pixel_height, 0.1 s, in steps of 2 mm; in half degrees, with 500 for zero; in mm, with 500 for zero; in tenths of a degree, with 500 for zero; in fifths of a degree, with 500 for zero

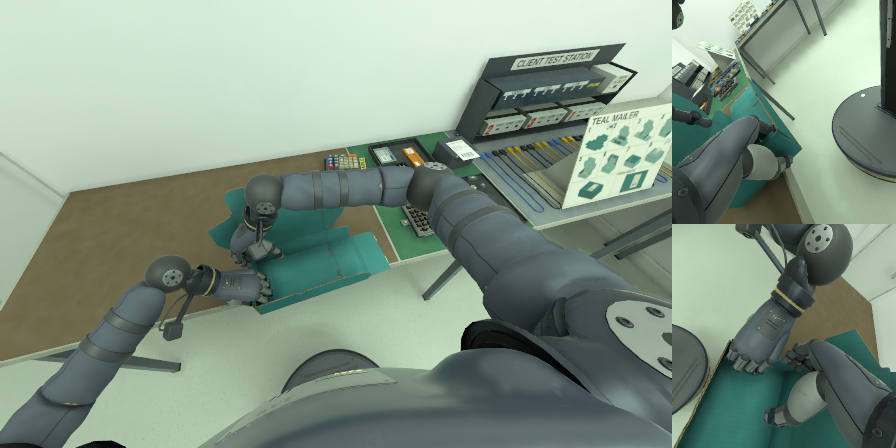R -182 511 261, 23 97 2, -97 23 -10, 73, tips 15 3 125, 21 90 126, 4 91 126, -13 91 122, -28 92 108. L -210 599 178, 3 100 0, -99 3 -14, 3, tips 16 -47 123, 21 -66 125, 4 -64 124, -12 -61 120, -27 -81 110. Base. Head -15 54. Camera 1427, 0 81 59, 100 0 0

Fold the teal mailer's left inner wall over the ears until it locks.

R263260458500500500501t500500499i500500500m500500500r500500500l500501499 L255304414500503500497t501475487i500517494m500507497r500503499l500500500 B500500500
